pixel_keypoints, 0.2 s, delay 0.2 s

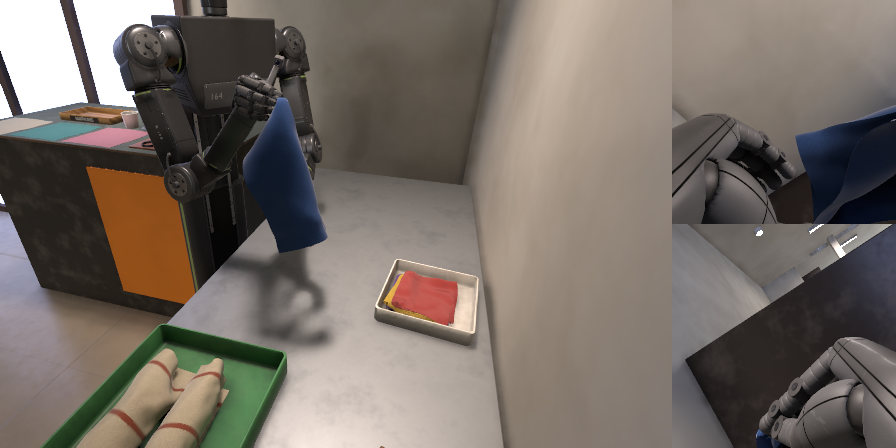R -98 -208 616, 71 43 -57, -63 1 -78, 0, tips 11 39 103, 18 36 103, 3 46 107, -10 38 102, -24 40 92. L -86 5 781, -29 22 -93, -95 -16 26, 35, tips 13 -16 104, 18 -63 105, 3 -64 105, -10 -65 102, -23 -66 92. Base. Camera 1383, 3 -88 -48

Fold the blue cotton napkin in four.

R400287500t505519490i498490495m501490495r500500500 L473491474441505467463510470t500500500i500500500m500500500r500500500l500500500 B500500500
